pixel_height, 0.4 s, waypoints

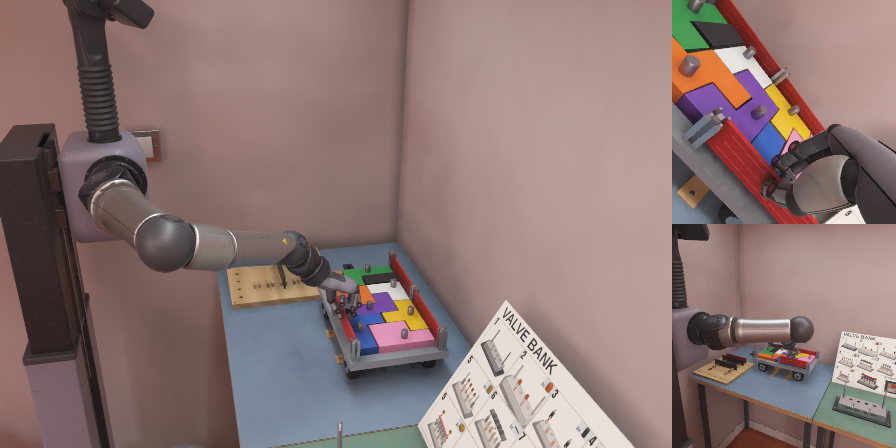R 22 755 1171, 8 100 -1, 97 -7 21, 0, tips 13 33 104, 21 45 105, 6 45 105, -8 37 47. Base. Camera 873, 0 42 91, 100 -1 0

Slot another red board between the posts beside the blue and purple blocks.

R343318106500500500500t502510497i499495498m499494497r500500500 B500500500
